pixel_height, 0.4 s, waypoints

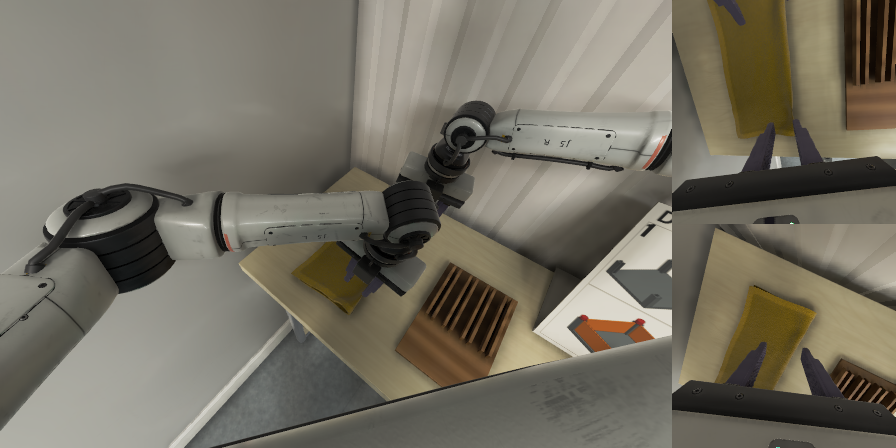R 163 490 392, -16 98 8, 91 18 -38, 64. L 46 494 241, -15 98 14, 77 20 -61, 34. Base. Head -12 52. Camera 573, 0 79 62, 100 0 0

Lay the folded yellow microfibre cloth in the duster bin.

R393216108497447489500 L337271126498489486500 B500500500
